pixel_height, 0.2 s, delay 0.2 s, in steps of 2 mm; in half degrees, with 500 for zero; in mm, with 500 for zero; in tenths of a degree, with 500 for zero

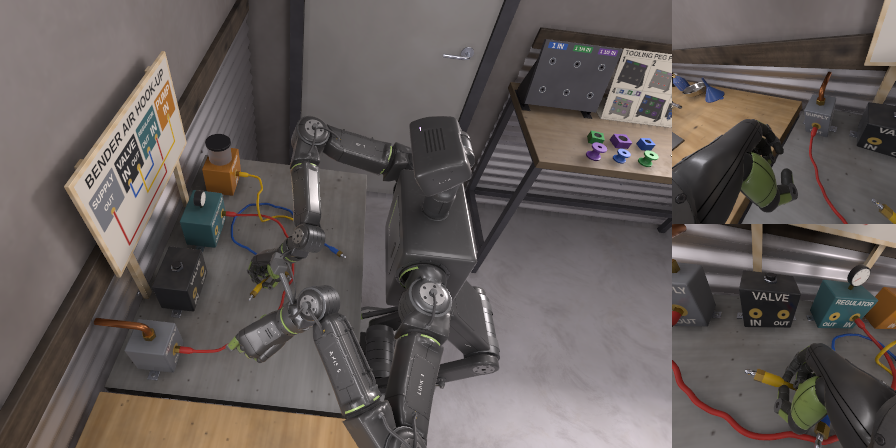R -113 985 587, -12 91 -39, -85 12 52, 0, tips 18 38 105, 19 56 107, 6 44 69, -10 40 62, -21 39 56. L -114 859 389, -28 90 33, 76 0 65, 12, tips 17 -27 107, 17 -66 108, 6 -44 74, -10 -40 66, -22 -39 60. Base. Camera 1911, 7 76 64, 100 -9 0

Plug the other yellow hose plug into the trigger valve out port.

R254280472494544486500t504524483i505477483m500500495r500500497l500501497 L248334526500500500501t500500500i500500500m500500500r500500500l501500499 B500500500
